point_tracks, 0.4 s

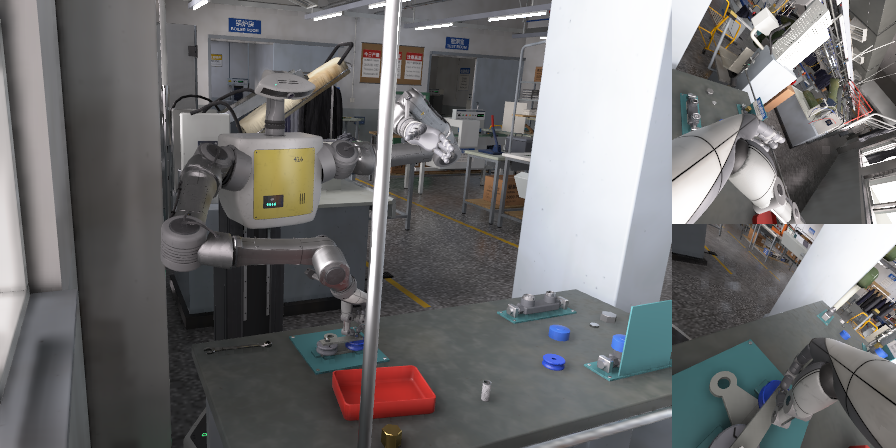R 50 283 1410, -6 97 24, 77 -11 63, 0, tips 18 39 122, 19 63 123, 7 48 68, -11 45 61. L 257 -221 1497, -17 39 -91, -93 -37 2, 104, tips 9 10 133, 25 -112 135, 7 -113 135, -11 -113 131. Camera 678, 4 -97 -25
0: (357.7, 288.9, 1.381)
1: (351.6, 333.6, 1.404)
2: (357.4, 331.7, 1.416)
3: (0.018, 0.039, 0.122)
4: (0.019, 0.063, 0.123)
5: (0.007, 0.048, 0.068)
6: (-0.011, 0.045, 0.061)
10: (429.4, 131.9, 1.606)
11: (407.7, 133.9, 1.498)
12: (449.8, 150.5, 1.496)
13: (0.009, 0.010, 0.133)
14: (0.025, -0.112, 0.135)
15: (0.007, -0.113, 0.135)
16: (-0.011, -0.113, 0.131)

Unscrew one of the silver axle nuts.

0: (357.6, 289.2, 1.378)
1: (354.8, 334.5, 1.399)
2: (354.8, 331.0, 1.418)
3: (0.019, 0.049, 0.118)
4: (0.020, 0.056, 0.120)
5: (0.007, 0.048, 0.069)
6: (-0.011, 0.047, 0.060)
10: (429.4, 131.9, 1.605)
11: (407.6, 133.9, 1.498)
12: (449.8, 150.5, 1.495)
